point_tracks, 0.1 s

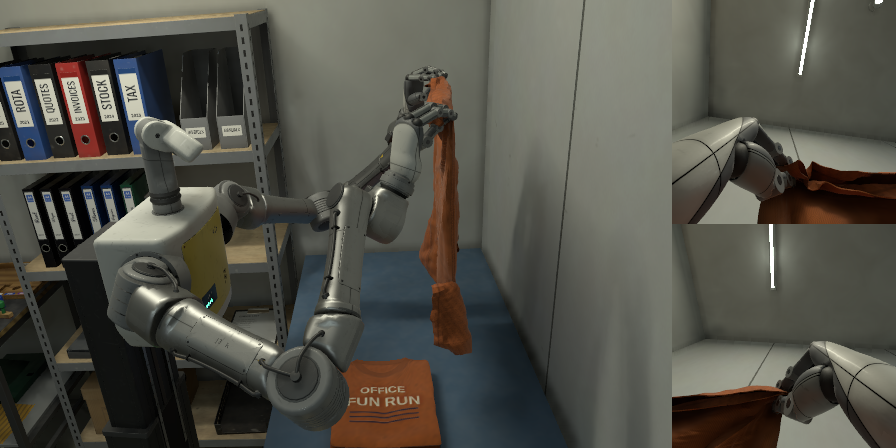R 200 -204 1039, 78 -50 36, -28 -81 -51, 0, tips 17 41 135, 25 54 136, 6 53 136, -11 52 132. L 262 -376 1422, 59 -11 -80, 31 94 10, 0, tips 17 -42 134, 27 -53 135, 7 -53 136, -11 -52 132. Base. Camera 1077, -7 -92 -40
0: (393.6, 143.4, 0.995)
1: (442.0, 119.5, 1.044)
2: (440.0, 109.8, 1.034)
3: (0.017, 0.041, 0.135)
4: (0.025, 0.054, 0.136)
5: (0.006, 0.053, 0.136)
6: (-0.011, 0.052, 0.132)
10: (404.4, 91.3, 1.518)
11: (437.6, 81.1, 1.423)
12: (435.3, 73.6, 1.421)
13: (0.017, -0.042, 0.134)
14: (0.027, -0.053, 0.135)
15: (0.007, -0.053, 0.136)
16: (-0.011, -0.052, 0.132)
base: (0.000, 0.000, 0.000)

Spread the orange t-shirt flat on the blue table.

0: (393.5, 143.1, 0.997)
1: (441.8, 119.2, 1.046)
2: (439.8, 109.5, 1.035)
3: (0.023, 0.084, 0.112)
4: (0.018, 0.030, 0.124)
5: (0.005, 0.039, 0.129)
10: (404.3, 91.3, 1.520)
11: (437.4, 81.1, 1.424)
12: (435.1, 73.6, 1.422)
13: (0.023, -0.082, 0.112)
14: (0.018, -0.030, 0.123)
15: (0.005, -0.040, 0.128)
base: (0.000, 0.032, -0.001)
